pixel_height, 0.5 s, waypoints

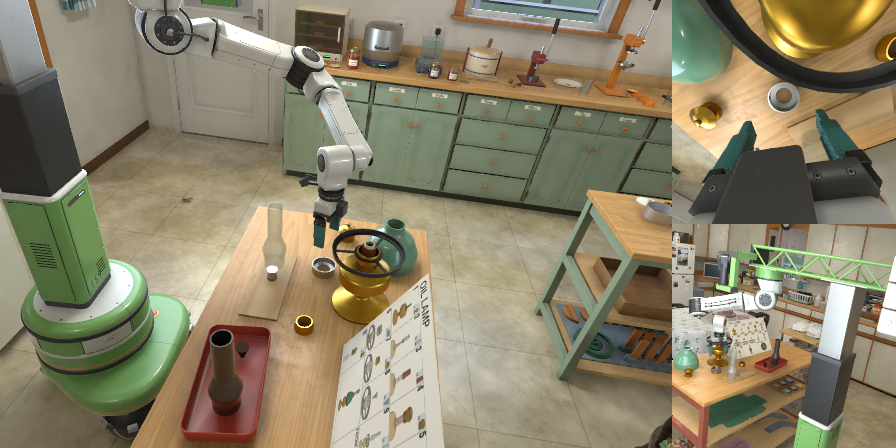R 39 705 984, 0 100 0, -43 0 -90, 86. Base. Camera 840, 5 56 83, 100 -9 0

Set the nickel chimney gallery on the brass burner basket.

R323265020499504500500 B500500500
